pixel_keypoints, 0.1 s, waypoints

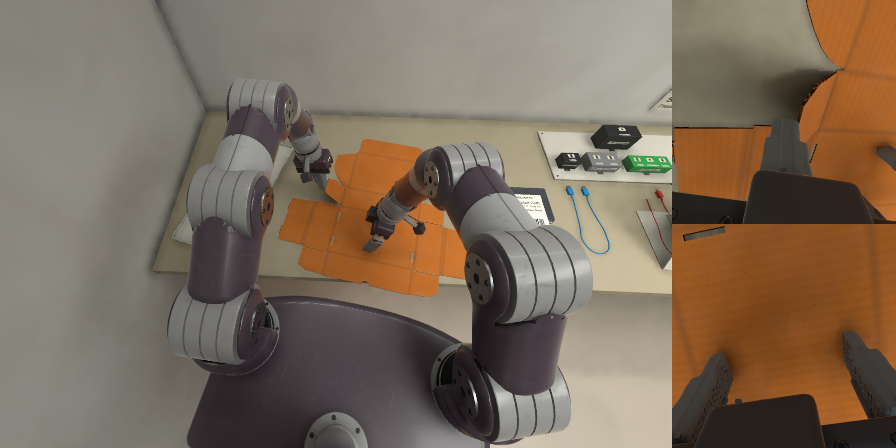R 104 25 908, -25 41 88, 23 -85 47, 94. L -40 -122 936, 23 52 82, 95 7 -31, 0. Base. Camera 825, 0 -48 -88

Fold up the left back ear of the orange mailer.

R550486507530540503537487508 L482396494504437481496439489 B500500500
